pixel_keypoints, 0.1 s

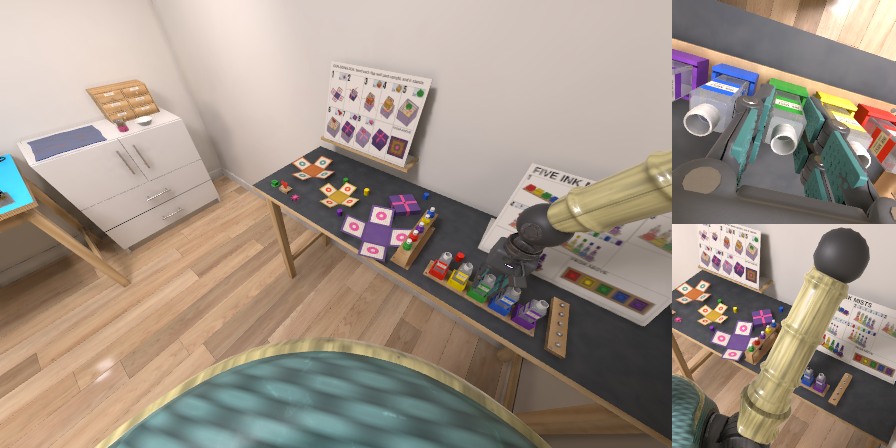R 411 160 610, 0 68 73, -78 -46 43, 29. Camera 624, 0 -69 -73

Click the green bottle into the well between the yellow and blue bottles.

R671553519651593527642586506
